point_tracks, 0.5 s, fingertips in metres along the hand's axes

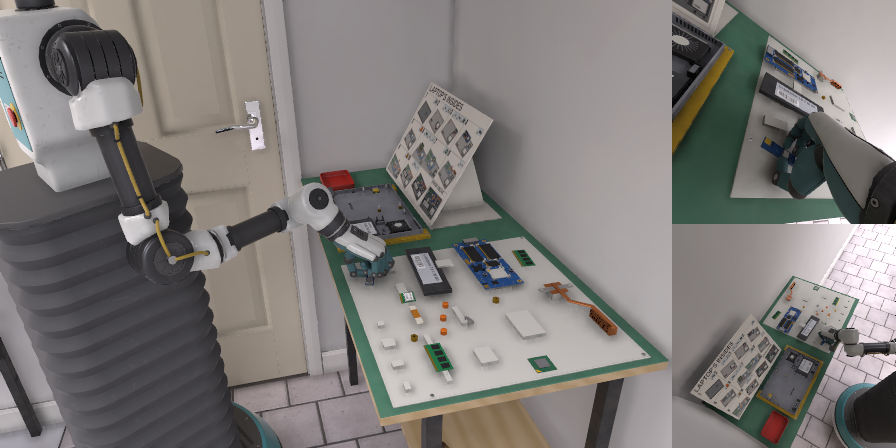R 77 119 1169, 12 89 45, 98 -4 -18, 6, tips 17 31 106, 18 61 108, 6 43 74, -10 40 66, -21 39 60. Base. Camera 642, -7 -89 -46
0: (365.2, 229.0, 1.115)
1: (364.5, 277.6, 1.171)
2: (376.2, 277.3, 1.167)
3 thumb: (0.017, 0.031, 0.106)
4 index: (0.018, 0.061, 0.108)
5 middle: (0.006, 0.043, 0.074)
6 ring: (-0.010, 0.040, 0.066)
7 little: (-0.021, 0.039, 0.060)
base: (0.000, 0.000, 0.000)

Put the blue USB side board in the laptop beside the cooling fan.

0: (364.8, 229.6, 1.116)
1: (365.4, 278.2, 1.171)
2: (374.5, 278.0, 1.168)
3 thumb: (0.018, 0.034, 0.105)
4 index: (0.019, 0.057, 0.107)
5 middle: (0.006, 0.043, 0.069)
6 ring: (-0.010, 0.040, 0.061)
7 little: (-0.021, 0.040, 0.055)
